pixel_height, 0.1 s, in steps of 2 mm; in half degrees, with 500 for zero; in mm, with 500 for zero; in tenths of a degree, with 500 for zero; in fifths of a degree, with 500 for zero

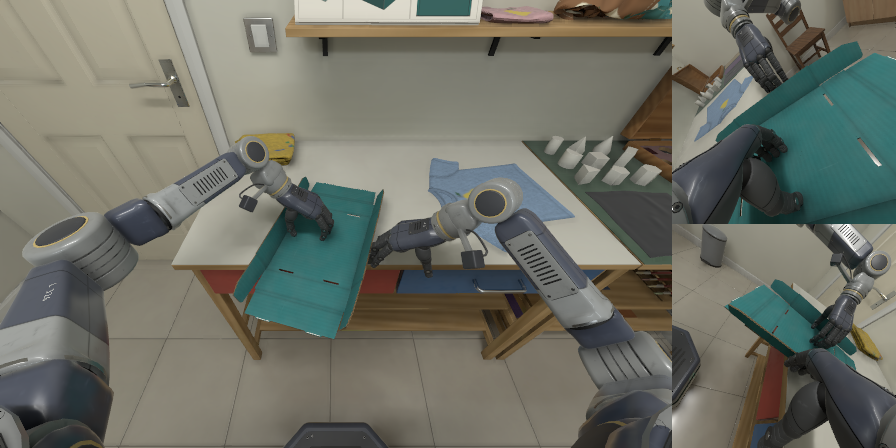R 143 483 336, 1 100 0, -96 1 27, 96, tips 15 -13 123, 21 106 124, 4 106 126, -12 107 122, -28 102 103. L -72 499 451, 0 100 1, -99 0 12, 60, tips 15 -10 125, 21 -84 125, 4 -85 125, -12 -84 122, -28 -87 109. Base. Head 0 46. Camera 1316, 0 72 70, 100 0 0

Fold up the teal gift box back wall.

R395264418500500500500t500501500i500500500m500500500r500500500l500503498 L306235403499500500506t501504500i500499500m500496500r500500500l500500500 B500500500 E500499
